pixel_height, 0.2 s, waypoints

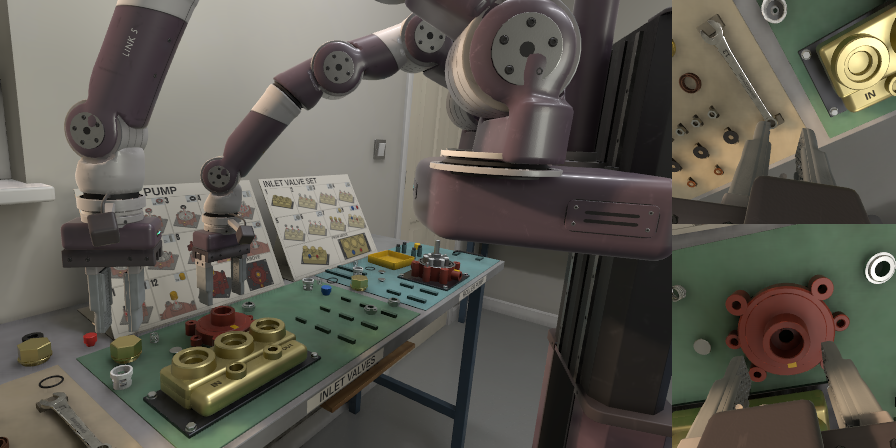R -202 292 728, 0 100 0, 61 0 79, 62. L -254 225 461, 0 100 0, 98 0 22, 24. Base. Camera 378, 1 20 98, 100 -5 0

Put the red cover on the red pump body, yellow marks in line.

R223300068500500500500 L119317153500500500500
